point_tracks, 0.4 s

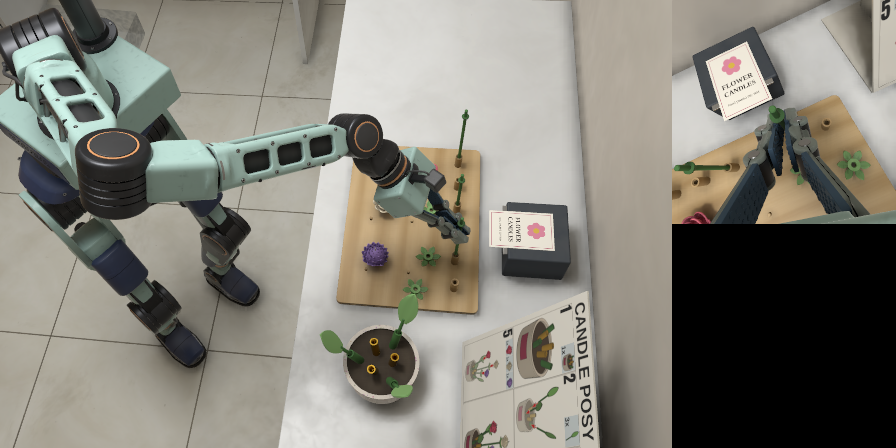R 211 13 1159, 66 52 54, -30 84 -44, 5. Camera 1162, -7 -48 -87
0: (415.8, 192.7, 1.094)
1: (458.3, 224.5, 1.165)
2: (455.1, 236.6, 1.154)

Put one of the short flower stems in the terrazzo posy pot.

0: (385.7, 192.1, 1.048)
1: (433.4, 231.6, 1.108)
2: (429.4, 241.4, 1.099)
